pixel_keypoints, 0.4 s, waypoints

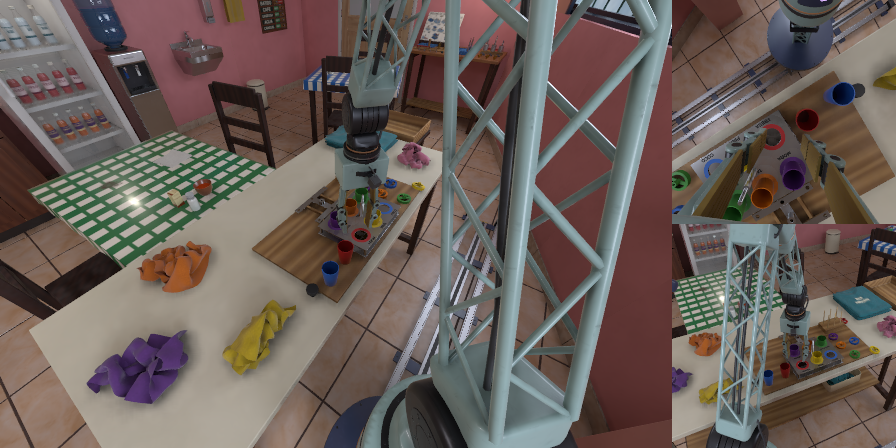R 64 -5 804, 1 70 71, -96 20 -19, 68. Base. Head -22 44. Camera 700, 0 -71 -70

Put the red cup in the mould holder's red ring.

R511470464523512467495520465 B500500500 E501500
